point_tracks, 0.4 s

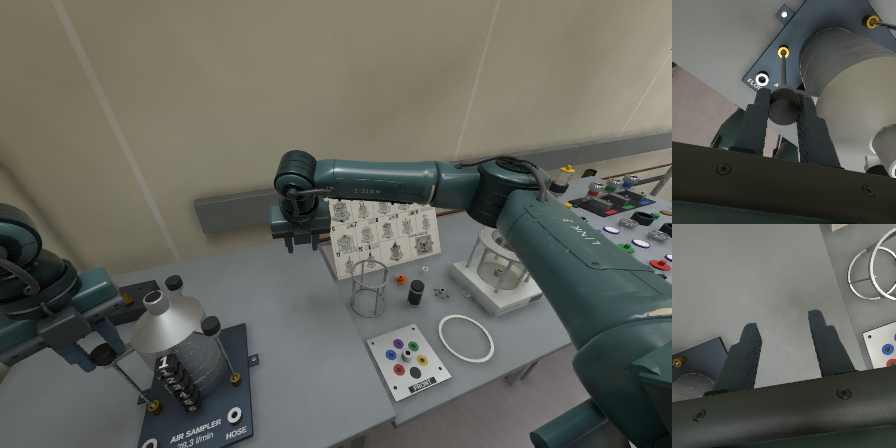R -74 48 556, -7 59 81, 98 -10 15, 42. L -339 186 362, 0 83 56, 67 -42 62, 24. Base. Camera 573, 0 -83 -56
0: (299.0, 210.8, 0.459)
1: (287.4, 246.2, 0.551)
2: (315.6, 243.2, 0.560)
10: (47.0, 296.9, 0.294)
11: (119.3, 340.6, 0.375)
12: (81.2, 363.3, 0.348)
base: (0.000, 0.000, 0.000)

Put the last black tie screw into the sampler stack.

0: (299.0, 210.7, 0.459)
1: (287.4, 246.2, 0.551)
2: (315.6, 243.1, 0.560)
10: (47.5, 297.2, 0.295)
11: (112.5, 352.7, 0.361)
12: (90.3, 351.0, 0.364)
